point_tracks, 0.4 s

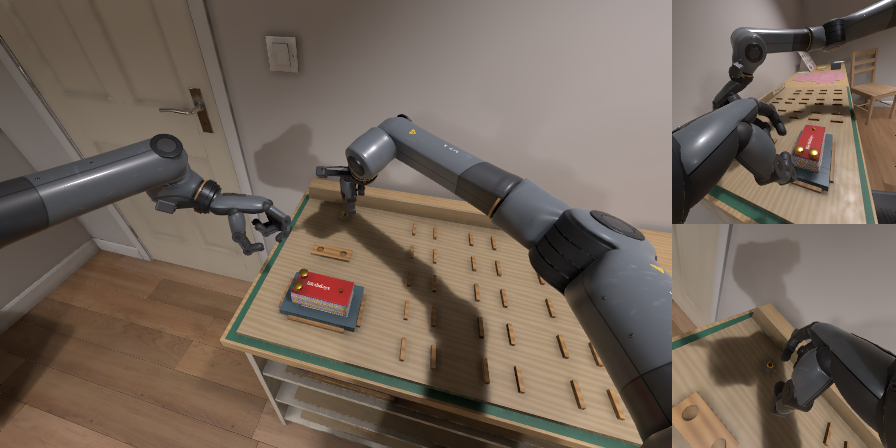R 32 -54 729, -4 74 67, -4 -67 74, 20, tips 17 18 108, 26 65 109, 6 44 75, -13 40 66. L -127 43 555, 41 87 29, -88 45 -11, 13, tips 17 -26 108, 26 -69 108, 6 -43 75, -13 -40 66. Base. Camera 559, 0 -73 -68
0: (351.1, 160.5, 0.649)
1: (347.9, 206.8, 0.714)
2: (346.8, 197.3, 0.744)
3: (0.017, 0.018, 0.108)
4: (0.026, 0.065, 0.109)
5: (0.006, 0.044, 0.075)
6: (-0.013, 0.040, 0.066)
10: (239.6, 190.2, 0.520)
11: (262.8, 249.0, 0.553)
12: (278.1, 241.2, 0.557)
13: (0.017, -0.026, 0.108)
14: (0.026, -0.069, 0.108)
15: (0.006, -0.043, 0.075)
16: (-0.013, -0.040, 0.066)
base: (0.000, 0.000, 0.000)

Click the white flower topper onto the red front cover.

0: (348.7, 164.8, 0.707)
1: (347.4, 206.6, 0.774)
2: (345.9, 198.7, 0.801)
3: (0.017, 0.021, 0.108)
4: (0.026, 0.063, 0.109)
5: (0.006, 0.043, 0.075)
6: (-0.013, 0.040, 0.067)
10: (233.5, 192.3, 0.543)
11: (266.4, 245.8, 0.555)
12: (277.9, 237.0, 0.562)
13: (0.017, -0.028, 0.107)
14: (0.026, -0.063, 0.109)
15: (0.006, -0.044, 0.075)
16: (-0.013, -0.040, 0.067)
